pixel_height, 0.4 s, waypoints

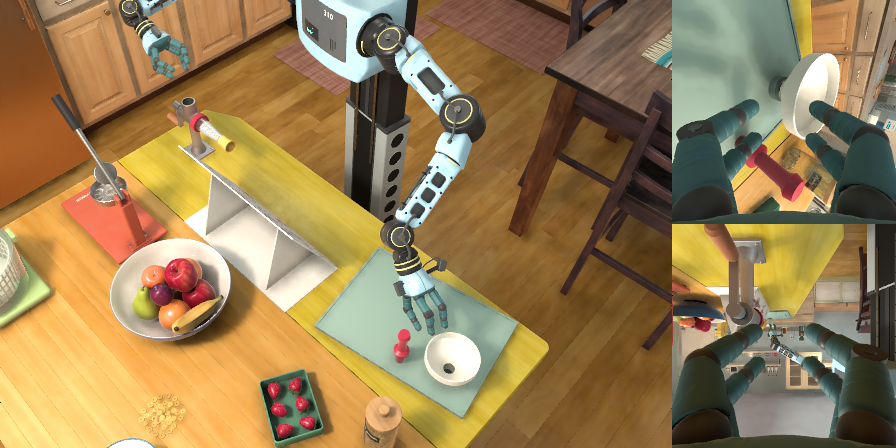R -467 1166 1562, 65 45 -62, 69 0 72, 38, tips 19 -27 131, 19 27 131, -19 27 131, -19 -28 131. L 228 1254 731, 37 68 -63, 34 -73 -59, 45, tips 18 31 131, 19 -30 131, -19 -30 131, -19 30 131. Base. Camera 1360, 1 77 63, 100 -1 0

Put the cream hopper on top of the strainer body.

R177066195500500500499t500500500i500500500m500500500r500500500 L437343072500500500501t500500500i500500499m500500500r500501500
